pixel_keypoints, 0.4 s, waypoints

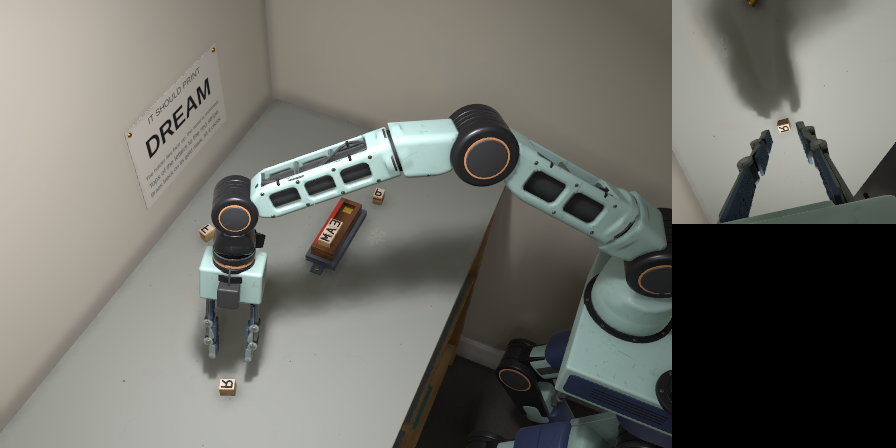R -173 202 1142, -11 82 57, 99 12 2, 44. Base. Camera 1916, 1 -65 -76

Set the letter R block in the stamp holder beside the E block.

R383621514369707507407708506 B500500500
